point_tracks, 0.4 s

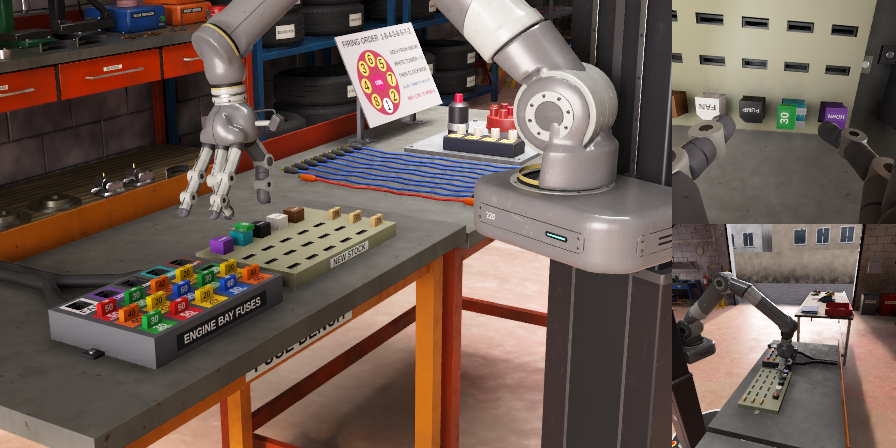R -165 -42 1825, 11 97 23, -52 25 -81, 83, tips 0 -61 176, 30 121 160, 0 45 178, -30 125 157. Base. Camera 563, -2 -96 -29
0: (233.2, 132.4, 1.797)
1: (259.0, 192.5, 1.867)
2: (224.5, 206.2, 1.783)
3: (0.000, -0.061, 0.176)
4: (0.030, 0.121, 0.160)
5: (0.000, 0.045, 0.178)
6: (-0.030, 0.125, 0.157)
base: (0.000, 0.000, 0.000)

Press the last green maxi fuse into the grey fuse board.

0: (233.9, 132.4, 1.805)
1: (260.5, 195.5, 1.851)
2: (224.4, 203.8, 1.801)
3: (0.000, -0.046, 0.176)
4: (0.030, 0.124, 0.157)
5: (0.000, 0.033, 0.178)
